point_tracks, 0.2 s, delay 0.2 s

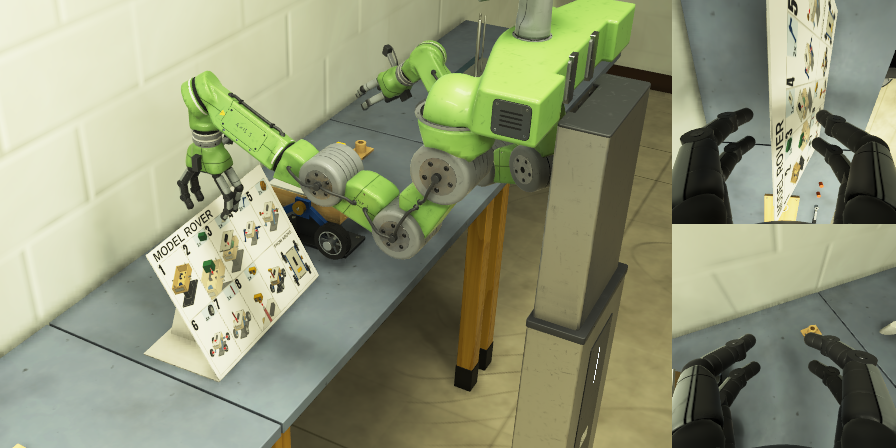R 100 -329 2452, -46 23 86, 79 -32 52, 53, tips 18 -39 147, 18 31 146, -18 37 147, -18 -37 146. L -260 -41 1996, -1 84 54, 88 26 -40, 70, tips 19 43 147, 18 -43 147, -18 -43 147, -18 43 147. Base. Camera 1293, 0 -85 -53
0: (397.9, 78.7, 2.349)
1: (362.6, 99.0, 2.433)
2: (384.6, 91.7, 2.471)
3: (0.018, -0.039, 0.147)
4: (0.018, 0.031, 0.146)
5: (-0.018, 0.037, 0.147)
6: (-0.018, -0.037, 0.146)
10: (207.4, 153.1, 1.931)
11: (228.8, 209.0, 1.978)
12: (193.3, 198.0, 2.014)
13: (0.019, 0.043, 0.147)
14: (0.018, -0.043, 0.147)
15: (-0.018, -0.043, 0.147)
16: (-0.018, 0.043, 0.147)
base: (0.000, 0.000, 0.000)

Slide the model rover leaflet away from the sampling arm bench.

0: (398.2, 78.6, 2.348)
1: (359.6, 100.1, 2.427)
2: (388.1, 90.6, 2.476)
3: (0.018, -0.045, 0.147)
4: (0.018, 0.046, 0.146)
5: (-0.018, 0.046, 0.147)
6: (-0.018, -0.046, 0.147)
10: (216.1, 144.4, 1.876)
11: (233.2, 195.2, 1.961)
12: (180.1, 186.1, 1.942)
13: (0.019, 0.053, 0.147)
14: (0.018, -0.053, 0.147)
15: (-0.018, -0.053, 0.146)
16: (-0.018, 0.053, 0.147)
